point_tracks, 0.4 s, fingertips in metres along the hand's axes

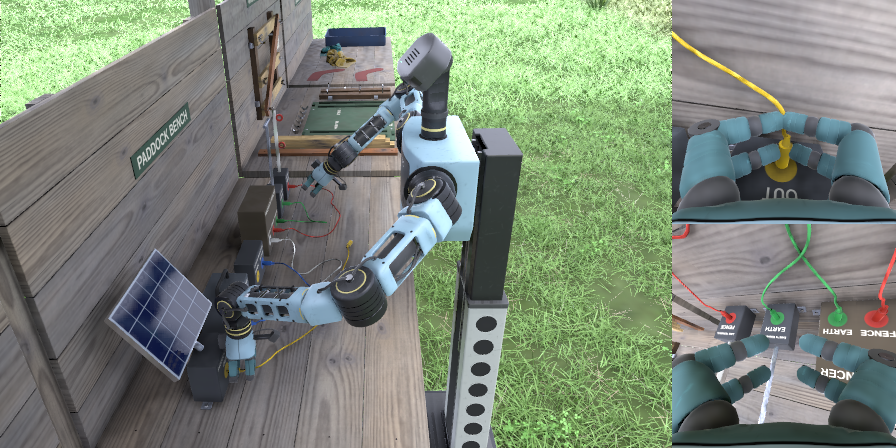R -98 -128 1927, -57 45 69, -36 62 -70, 25, tips 19 -20 109, 19 21 109, -19 21 109, -19 -21 110. L -218 361 1306, 2 87 49, 8 49 -87, 0, tips 19 4 106, 19 -6 106, -19 -10 106, -19 12 107. Base. Camera 977, -4 -87 -49
0: (326.4, 169.4, 1.844)
1: (309.9, 183.2, 1.943)
2: (304.9, 190.5, 1.911)
3 thumb: (0.019, -0.020, 0.109)
4 index: (0.019, 0.021, 0.109)
5 middle: (-0.019, 0.021, 0.109)
6 ring: (-0.019, -0.021, 0.110)
10: (238.8, 335.0, 1.247)
11: (244.0, 376.5, 1.298)
12: (244.6, 370.4, 1.315)
13 thumb: (0.019, 0.004, 0.106)
14 index: (0.019, -0.006, 0.106)
15 middle: (-0.019, -0.010, 0.106)
16 ring: (-0.019, 0.012, 0.107)
base: (0.000, 0.000, 0.000)

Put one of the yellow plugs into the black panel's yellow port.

0: (325.9, 169.5, 1.844)
1: (309.5, 183.4, 1.943)
2: (304.5, 190.7, 1.911)
6 ring: (-0.019, -0.022, 0.110)
10: (234.4, 334.6, 1.248)
11: (239.8, 376.1, 1.298)
12: (240.4, 370.0, 1.315)
13 thumb: (0.019, -0.009, 0.094)
14 index: (0.019, 0.014, 0.085)
15 middle: (-0.019, 0.010, 0.086)
16 ring: (-0.019, -0.010, 0.085)
